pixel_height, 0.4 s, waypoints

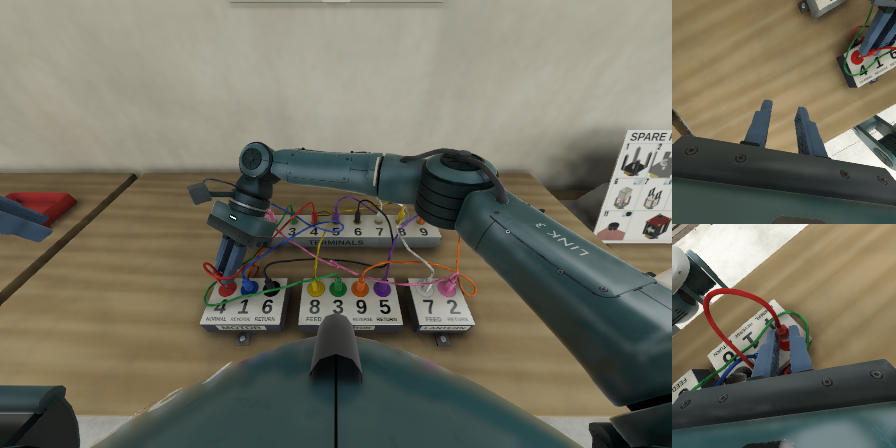R -202 353 219, -36 70 -61, -86 0 51, 14. L -420 223 216, 22 94 25, 74 0 -67, 30. Base. Head 0 46. Camera 433, 0 72 70, 100 0 0

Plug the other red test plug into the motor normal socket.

R224274076500500500486 L032224210500500500500 B500500500 E501500
